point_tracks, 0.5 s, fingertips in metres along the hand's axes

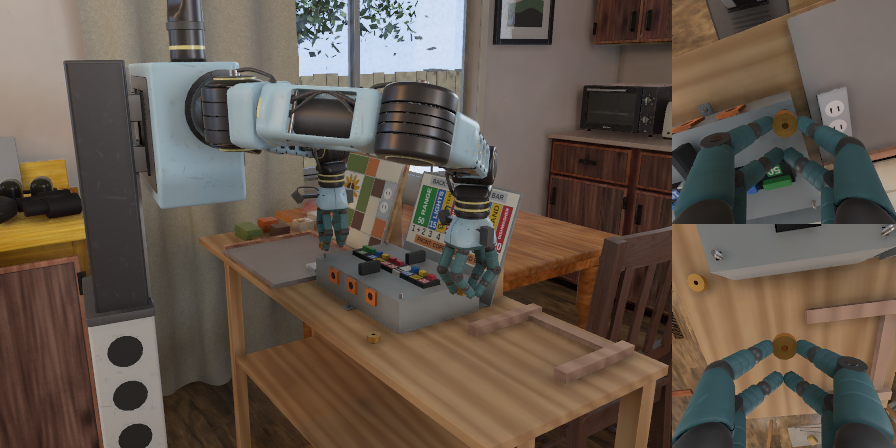R 234 114 1044, 1 97 26, 91 -12 40, 20, tips 19 -17 131, 19 19 131, -19 7 127, -19 -9 127. L -8 42 1361, 2 96 26, -23 -25 94, 20, tips 18 19 131, 19 -17 130, -19 -7 127, -19 7 127. Base. Camera 497, -2 -96 -26
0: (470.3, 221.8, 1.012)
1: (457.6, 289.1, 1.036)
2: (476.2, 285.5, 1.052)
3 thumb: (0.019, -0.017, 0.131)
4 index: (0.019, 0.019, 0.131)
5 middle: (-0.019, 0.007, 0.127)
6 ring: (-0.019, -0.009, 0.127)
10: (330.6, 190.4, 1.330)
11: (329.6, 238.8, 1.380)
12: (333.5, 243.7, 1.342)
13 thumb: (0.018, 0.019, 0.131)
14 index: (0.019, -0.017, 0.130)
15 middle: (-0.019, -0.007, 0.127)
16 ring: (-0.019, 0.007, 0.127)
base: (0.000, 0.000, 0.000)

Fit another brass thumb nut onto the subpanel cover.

0: (479.8, 190.0, 1.133)
1: (472.7, 250.7, 1.158)
2: (480.5, 248.2, 1.173)
3 thumb: (0.019, -0.010, 0.129)
4 index: (0.019, 0.007, 0.127)
5 middle: (-0.019, 0.006, 0.127)
10: (330.5, 190.3, 1.330)
11: (330.2, 239.6, 1.374)
12: (332.6, 242.7, 1.350)
13 thumb: (0.018, 0.010, 0.129)
14 index: (0.020, -0.004, 0.125)
15 middle: (-0.019, -0.006, 0.126)
16 ring: (-0.019, 0.005, 0.126)
